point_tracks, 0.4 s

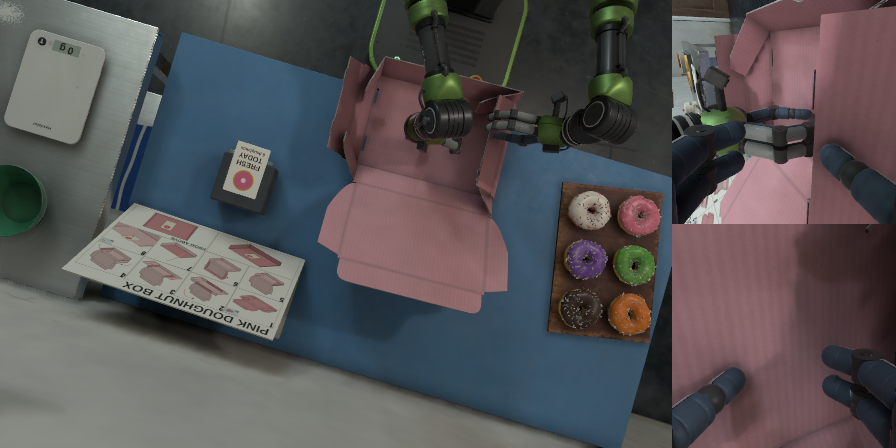R 235 -185 1352, 39 12 91, 90 18 -41, 52, tips 0 -35 146, 12 34 146, -12 34 147. L 344 -201 1256, -85 -14 50, 46 26 85, 51, tips 0 33 145, 12 -35 147, -12 -35 147. Base. Camera 1377, 0 -3 -100
0: (424.4, 128.4, 1.242)
1: (422.5, 140.3, 1.366)
2: (452.9, 144.3, 1.337)
3: (0.000, -0.035, 0.146)
4: (0.012, 0.034, 0.146)
5: (-0.012, 0.034, 0.147)
10: (555.0, 131.7, 1.195)
11: (500.1, 134.9, 1.286)
12: (492.4, 121.7, 1.226)
13: (0.000, 0.033, 0.145)
14: (0.012, -0.035, 0.147)
15: (-0.012, -0.035, 0.147)
base: (0.000, 0.000, 0.000)

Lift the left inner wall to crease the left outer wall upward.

0: (421.6, 129.4, 1.255)
1: (416.1, 140.7, 1.384)
2: (456.4, 145.5, 1.343)
3: (0.000, -0.060, 0.146)
4: (0.012, 0.034, 0.147)
10: (592.0, 133.1, 1.193)
11: (534.3, 136.0, 1.284)
12: (528.4, 122.9, 1.223)
13: (0.000, 0.034, 0.145)
14: (0.012, -0.034, 0.146)
15: (-0.012, -0.034, 0.146)
